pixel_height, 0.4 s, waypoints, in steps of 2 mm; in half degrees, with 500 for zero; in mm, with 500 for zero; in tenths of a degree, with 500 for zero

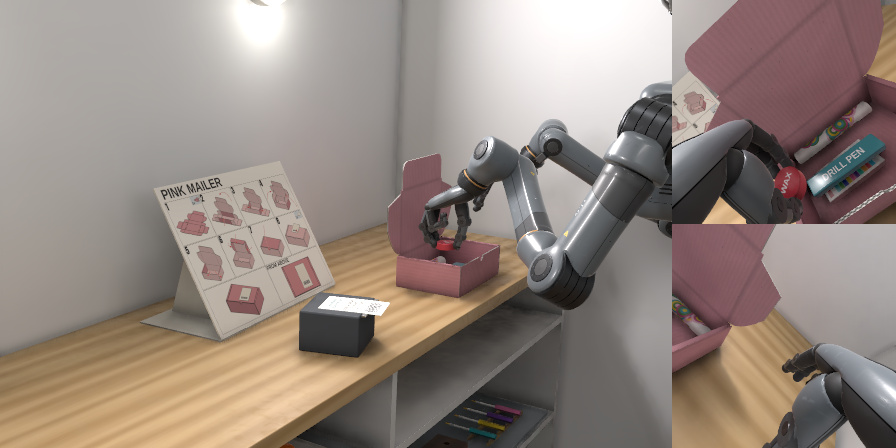R 422 432 2123, -3 100 3, -92 -4 40, 96, tips 17 -13 122, 29 106 123, 6 107 125, -18 107 121. L 245 442 1810, 0 100 -1, 85 0 -52, 32, tips 16 -20 123, 26 -70 125, 6 -68 124, -13 -42 56. Base. Camera 1406, 0 22 98, 100 -2 0

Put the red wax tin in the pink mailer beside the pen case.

R500208487500500500500t500500500i500499500m500500500r500500500 L465231477501500500486t501488498i499507499m500505498r500500500 B500500500
